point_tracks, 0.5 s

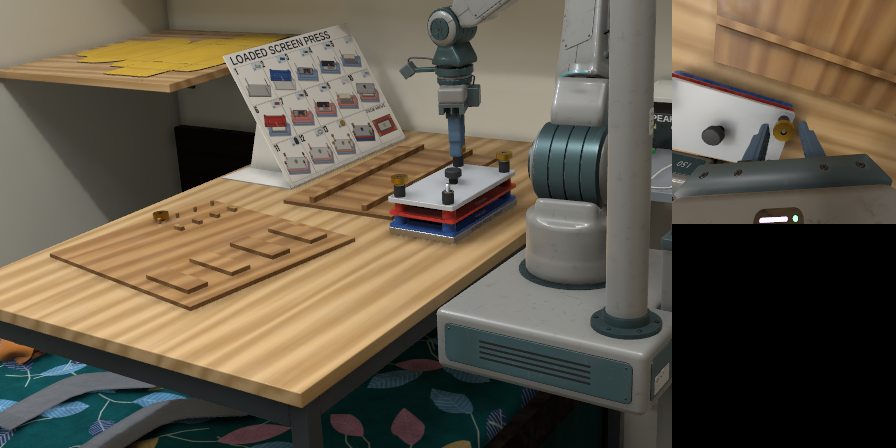R 226 -145 1946, 8 94 33, 24 -34 91, 41. Base. Camera 1461, -7 -94 -33
0: (453.8, 81.5, 1.907)
1: (454.2, 149.6, 1.919)
2: (458.7, 140.8, 1.974)
base: (0.000, 0.000, 0.000)

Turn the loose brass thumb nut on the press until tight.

0: (453.5, 81.5, 1.907)
1: (455.4, 146.7, 1.937)
2: (457.0, 143.6, 1.956)
